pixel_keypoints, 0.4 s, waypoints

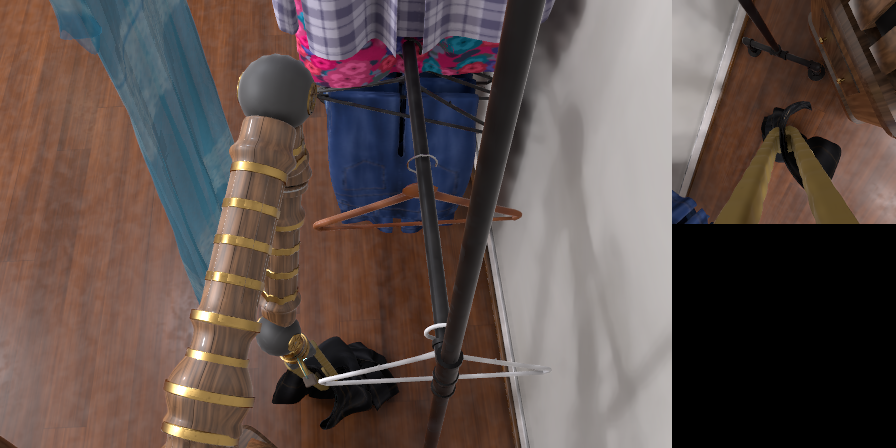R -26 374 1836, 30 46 84, -79 61 -6, 3. Camera 2142, -5 -53 -85

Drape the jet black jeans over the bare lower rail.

R478678454489704458484710457
